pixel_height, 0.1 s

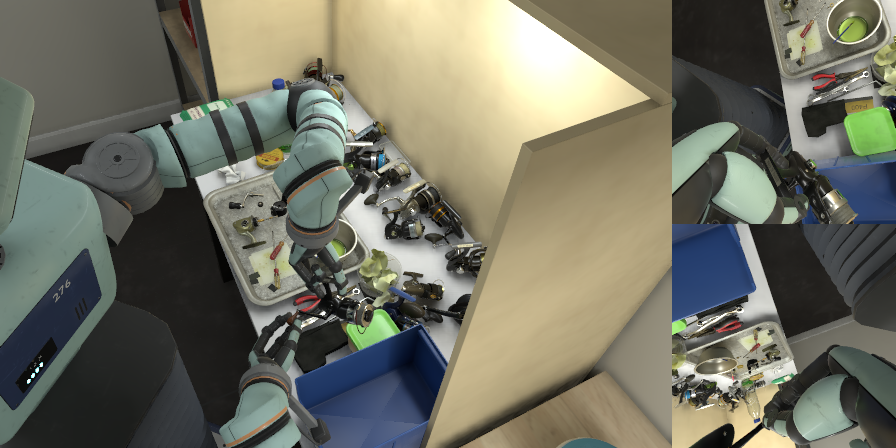R -60 691 416, 47 1 88, -68 64 35, 0, tips 13 33 104, 17 40 105, 2 46 106. L -1 632 435, 50 79 -35, 72 -60 -35, 16, tips 13 -26 103, 13 -71 106, 6 -38 53. Camera 921, 0 75 66, 100 0 0

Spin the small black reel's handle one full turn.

R291322233500500500500t501510497i500494498m501494497 L332289290500500500485t500493498i500505501m500500500
